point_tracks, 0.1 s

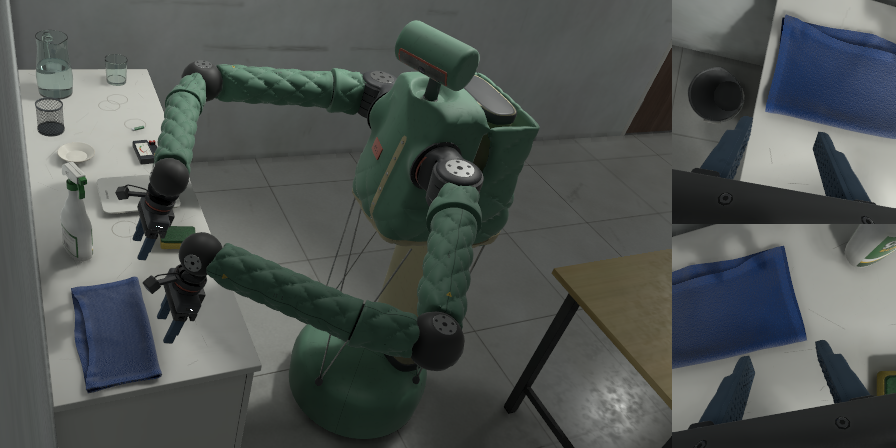R -474 53 1592, -45 76 46, -37 -63 68, 60. L -366 220 1416, -46 76 46, -37 -63 68, 60. Camera 1247, 19 -77 -61
0: (155.8, 206.3, 1.537)
1: (142.4, 255.7, 1.565)
2: (136.8, 234.0, 1.619)
10: (184.9, 284.8, 1.361)
11: (161.7, 311.5, 1.443)
12: (169.0, 338.8, 1.389)

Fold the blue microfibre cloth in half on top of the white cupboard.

done
